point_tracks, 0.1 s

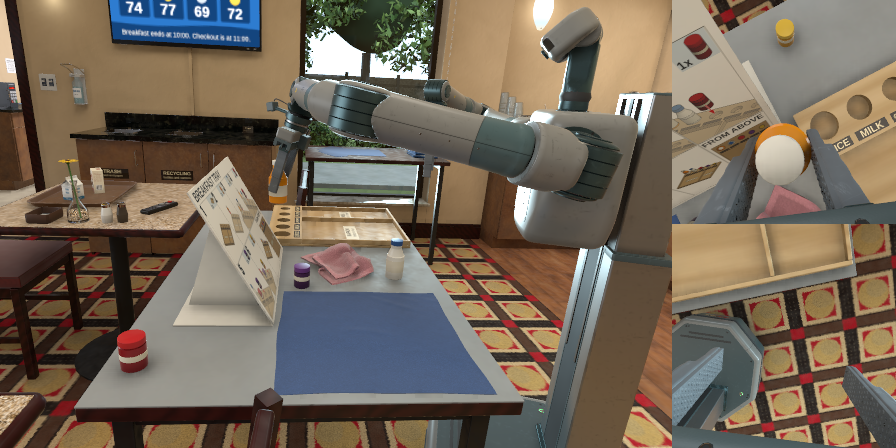R 315 -184 1465, -5 95 30, 27 -27 92, 128. L -160 -105 1181, -33 88 35, 26 -27 93, 49. Base. Camera 448, 5 -95 -30
0: (431.4, 133.5, 1.429)
1: (425.9, 172.8, 1.396)
2: (428.9, 165.9, 1.533)
10: (289.4, 143.7, 1.138)
11: (281.5, 182.5, 1.213)
12: (271.7, 187.2, 1.149)
base: (0.000, 0.000, 0.000)

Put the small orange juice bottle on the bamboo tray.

0: (431.4, 133.4, 1.429)
1: (425.9, 172.8, 1.396)
2: (428.9, 165.9, 1.533)
10: (291.8, 160.1, 1.193)
11: (283.6, 196.2, 1.265)
12: (275.0, 201.2, 1.206)
